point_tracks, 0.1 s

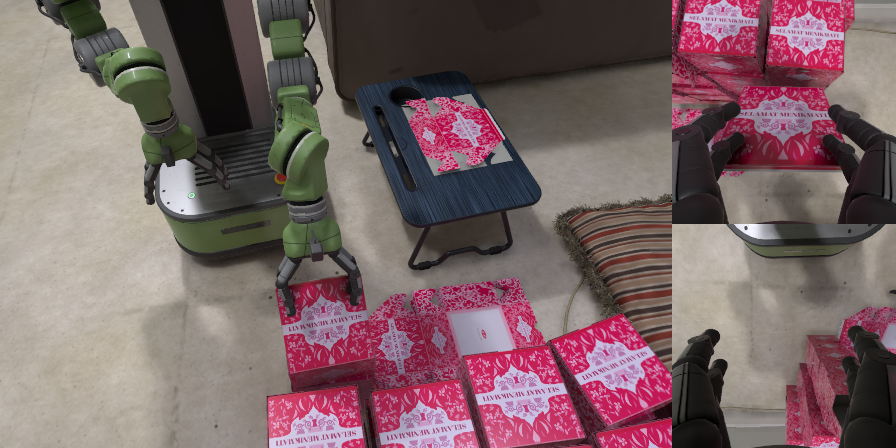R -295 -77 940, 4 61 79, 98 -20 10, 126, tips 18 -74 147, 18 74 147, -18 74 147, -18 -74 147. L -25 126 803, 12 92 38, -98 16 -7, 89, tips 18 53 147, 18 -53 147, -18 -53 147, -18 53 147. Camera 1214, -4 -61 -79
0: (167.1, 138.7, 0.845)
1: (149.4, 191.1, 0.933)
2: (223.4, 177.1, 0.947)
3: (0.018, -0.074, 0.147)
4: (0.018, 0.074, 0.147)
5: (-0.018, 0.074, 0.147)
6: (-0.018, -0.074, 0.147)
10: (310.4, 232.5, 0.758)
11: (288.3, 302.5, 0.799)
12: (351.9, 291.5, 0.807)
13: (0.018, 0.053, 0.147)
14: (0.018, -0.053, 0.147)
15: (-0.018, -0.053, 0.147)
16: (-0.018, 0.053, 0.147)

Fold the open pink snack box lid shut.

0: (167.2, 138.8, 0.845)
1: (149.4, 191.2, 0.933)
2: (223.5, 177.3, 0.947)
10: (310.9, 235.4, 0.797)
11: (289.8, 301.8, 0.839)
12: (350.5, 291.3, 0.847)
